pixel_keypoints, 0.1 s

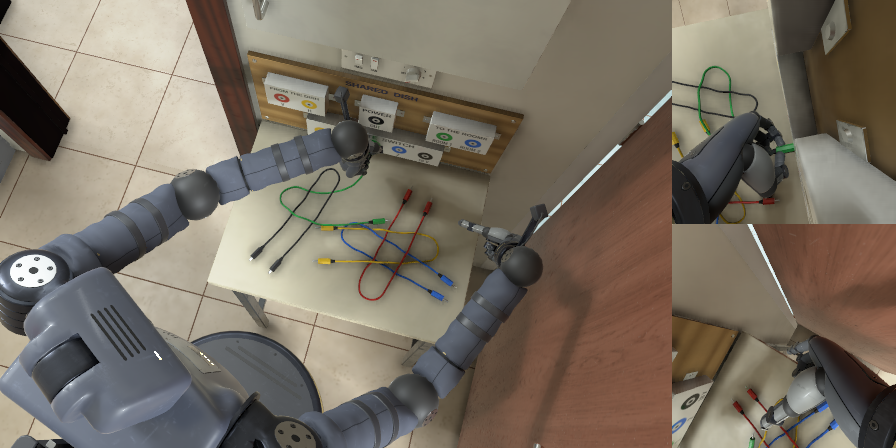R 310 9 1326, -55 -36 75, 75 17 63, 72, tips 15 -12 123, 15 106 124, 6 43 75, -10 39 70, -21 38 62. L 89 -163 1402, 71 -6 71, 68 -22 -70, 0, tips 12 -40 104, 18 -60 108, 7 -45 62, -10 -44 55, -22 -42 51. Base. Camera 1368, 0 -31 -95

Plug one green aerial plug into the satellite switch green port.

R687538501632500504654509498t500511502i500492502m500500500r500501496l500501497 L501387501541388501535392501t509480486i506526481m500501502r500501502l500500500 B500500500
